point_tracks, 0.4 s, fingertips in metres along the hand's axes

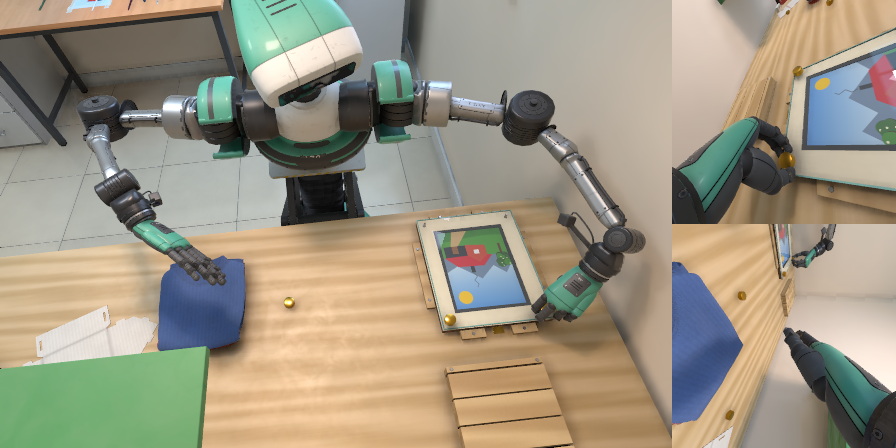R -327 125 829, -3 99 10, 99 4 -12, 30, tips 55 104 74, 27 144 97, 5 153 102, -18 145 97, -40 123 85. L 467 187 915, 7 57 82, 80 -52 29, 19, tips 14 -29 124, 24 -63 125, 6 -64 124, -10 -42 56, -22 -42 51. Base. Camera 922, -6 -56 -82
0: (171.7, 225.8, 0.817)
1: (160.8, 284.3, 0.832)
2: (184.2, 285.7, 0.826)
3 thumb: (0.055, 0.104, 0.074)
4 index: (0.027, 0.144, 0.097)
5 middle: (0.005, 0.153, 0.102)
6 ring: (-0.018, 0.145, 0.097)
7 little: (-0.040, 0.123, 0.085)
10: (565.9, 282.7, 0.816)
11: (550.8, 301.9, 0.920)
12: (539.3, 312.1, 0.909)
13 thumb: (0.014, -0.029, 0.124)
14 index: (0.024, -0.063, 0.125)
15 middle: (0.006, -0.064, 0.124)
16 ring: (-0.010, -0.042, 0.056)
17 little: (-0.022, -0.042, 0.051)
base: (0.000, 0.000, 0.000)

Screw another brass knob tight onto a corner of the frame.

0: (171.6, 225.9, 0.817)
1: (160.7, 284.4, 0.832)
2: (184.2, 285.8, 0.826)
6 ring: (-0.017, 0.144, 0.098)
10: (565.2, 282.8, 0.816)
11: (546.6, 297.0, 0.927)
12: (541.9, 316.2, 0.904)
13 thumb: (0.015, -0.023, 0.124)
14 index: (0.024, -0.070, 0.125)
15 middle: (0.008, -0.070, 0.124)
16 ring: (-0.010, -0.042, 0.058)
17 little: (-0.022, -0.041, 0.052)
